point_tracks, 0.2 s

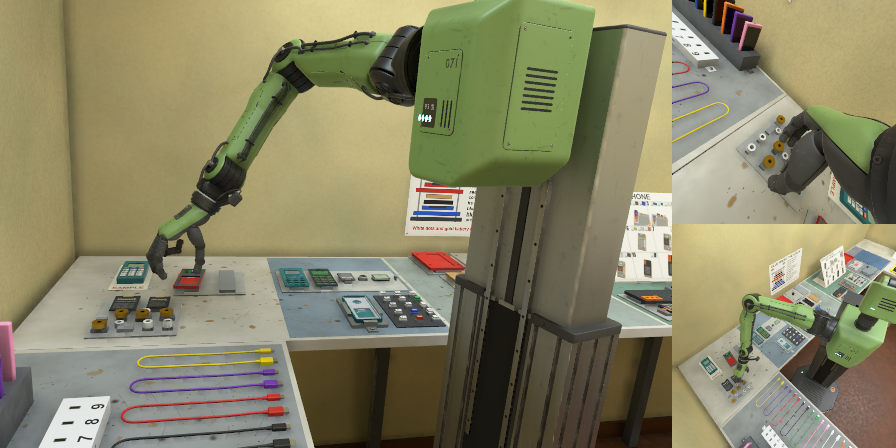R -327 97 1059, -3 97 25, -89 8 -45, 55, tips 15 13 124, 24 82 125, 6 83 125, -10 41 65. Base. Camera 478, 7 -97 -23
0: (176.6, 213.4, 1.029)
1: (197.1, 266.9, 1.076)
2: (160.4, 271.3, 1.042)
3: (0.015, 0.013, 0.124)
4: (0.024, 0.082, 0.125)
5: (0.006, 0.083, 0.125)
6: (-0.010, 0.041, 0.065)
base: (0.000, 0.000, 0.000)

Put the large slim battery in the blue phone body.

0: (159.6, 200.9, 1.050)
1: (181.0, 254.3, 1.095)
2: (142.7, 257.3, 1.065)
3: (0.015, 0.011, 0.124)
4: (0.024, 0.084, 0.125)
